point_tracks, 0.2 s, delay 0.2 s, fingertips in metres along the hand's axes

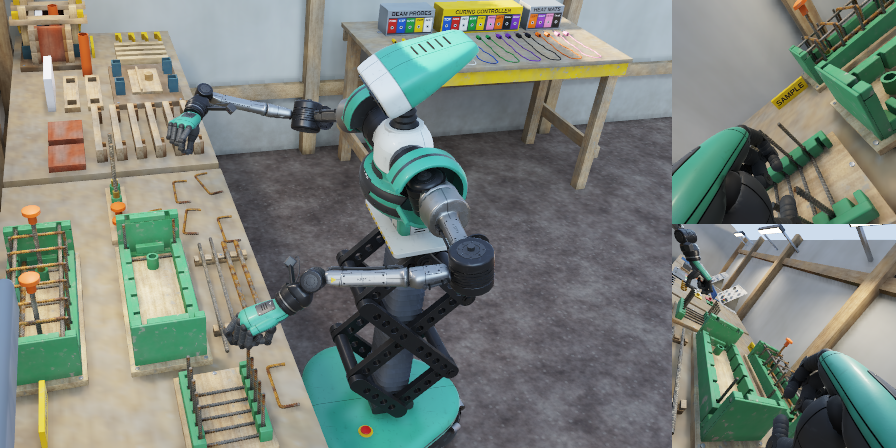R -438 -198 2135, -18 98 -2, -13 -4 -99, 9, tips 18 30 106, 18 64 108, 6 43 74, -10 40 66, -21 39 60. L -195 268 1625, -25 84 48, 92 5 39, 16, tips 17 -25 106, 17 -68 107, 7 -43 74, -10 -40 66, -21 -39 59. Base. Camera 1284, 7 -83 -55
0: (190.6, 113.6, 2.137)
1: (184.5, 155.1, 2.149)
2: (181.1, 153.7, 2.120)
3 thumb: (0.018, 0.030, 0.106)
4 index: (0.018, 0.064, 0.108)
5 middle: (0.006, 0.043, 0.074)
6 ring: (-0.010, 0.040, 0.066)
7 little: (-0.021, 0.039, 0.060)
10: (256.7, 302.1, 1.568)
11: (253.7, 345.2, 1.632)
12: (238.0, 345.5, 1.618)
13 thumb: (0.017, -0.025, 0.106)
14 index: (0.017, -0.068, 0.107)
15 middle: (0.007, -0.043, 0.074)
16 ring: (-0.010, -0.040, 0.066)
17 little: (-0.021, -0.039, 0.059)
base: (0.000, 0.000, 0.000)

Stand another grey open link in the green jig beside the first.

0: (190.5, 113.6, 2.137)
1: (184.5, 155.1, 2.149)
2: (181.1, 153.7, 2.120)
4 index: (0.018, 0.064, 0.107)
10: (256.6, 310.7, 1.586)
11: (251.7, 353.1, 1.648)
12: (240.2, 353.3, 1.638)
13 thumb: (0.018, -0.030, 0.106)
14 index: (0.018, -0.060, 0.107)
15 middle: (0.007, -0.044, 0.073)
